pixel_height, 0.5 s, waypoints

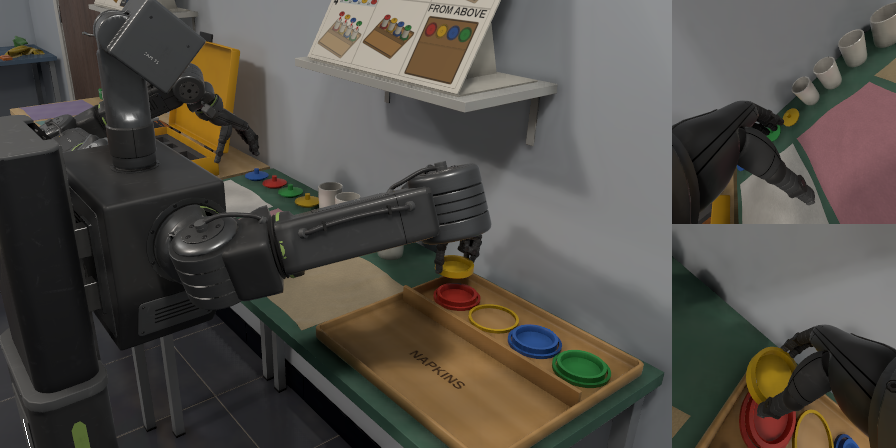R 229 581 1114, 0 100 0, 81 0 58, 69, tips 12 -2 105, 20 80 106, 5 80 105, -8 36 47, -18 35 43. L -231 463 1426, 0 100 0, -81 0 -58, 81, tips 13 10 103, 18 -89 104, 3 -90 105, -11 -90 102, -24 -88 86. Base. Camera 645, 0 41 91, 100 0 0

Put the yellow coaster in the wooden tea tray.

R486285064499500500485t500512501i500495501m500493500r500500500l500500500 L236154182500500500500 B500500500
